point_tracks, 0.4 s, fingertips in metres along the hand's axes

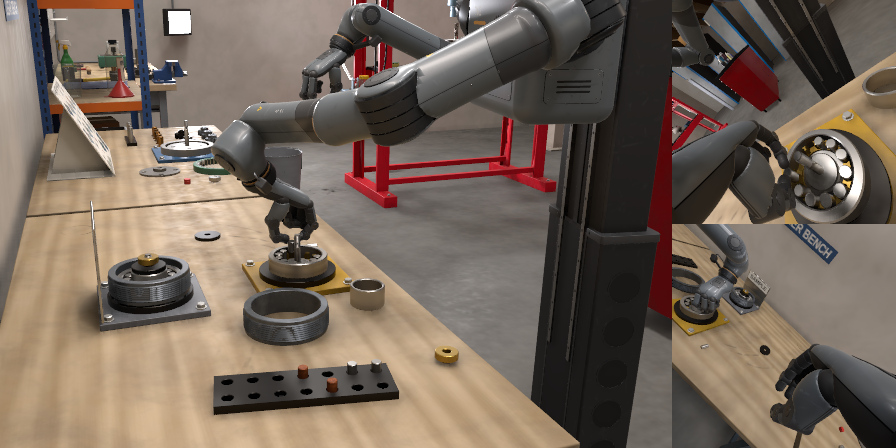R -32 -279 1631, -1 95 31, -89 14 -44, 17, tips 17 30 124, 25 63 125, 6 63 125, -13 40 67. L -84 33 1317, -4 92 39, -82 19 -54, 1, tips 17 -32 108, 25 -55 110, 6 -44 68, -13 -41 61. Camera 492, 0 -95 -30
0: (321.6, 53.4, 1.594)
1: (328.4, 104.9, 1.639)
2: (314.6, 105.8, 1.623)
3 thumb: (0.017, 0.030, 0.124)
4 index: (0.025, 0.063, 0.125)
5 middle: (0.006, 0.063, 0.125)
6 ring: (-0.013, 0.040, 0.067)
10: (291.7, 181.1, 1.270)
11: (286.2, 241.4, 1.311)
12: (295.6, 239.1, 1.322)
13 thumb: (0.017, -0.032, 0.108)
14 index: (0.025, -0.055, 0.110)
15 middle: (0.006, -0.044, 0.068)
16 ring: (-0.013, -0.041, 0.061)

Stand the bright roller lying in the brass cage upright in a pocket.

0: (321.6, 53.3, 1.594)
1: (328.4, 104.8, 1.639)
2: (314.6, 105.8, 1.623)
3 thumb: (0.018, 0.030, 0.124)
10: (290.9, 183.9, 1.273)
11: (286.1, 244.3, 1.313)
12: (295.1, 242.2, 1.323)
13 thumb: (0.018, -0.036, 0.107)
14 index: (0.025, -0.051, 0.107)
